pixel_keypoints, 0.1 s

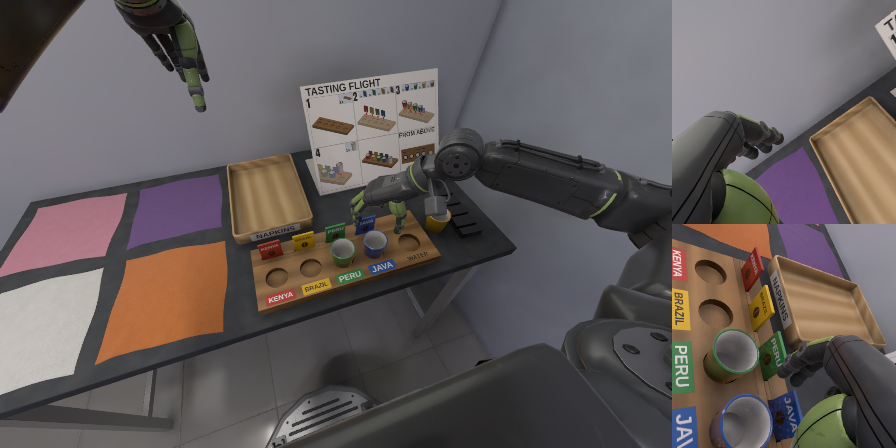R 92 0 568, 0 64 77, -94 -25 22, 74, tips 15 2 125, 24 91 126, 7 92 126, -10 40 66, -22 39 60. L -224 -224 422, 0 64 77, 31 73 -61, 96, tips 15 12 123, 21 -106 124, 4 -106 125, -13 -107 122, -28 -104 102. Base. Head -18 50. Camera 552, 0 -64 -77

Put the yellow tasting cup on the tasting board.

R564429519577499514533482518t500500500i500500500m500500500r500500500l500500500 L327152501 B500500500
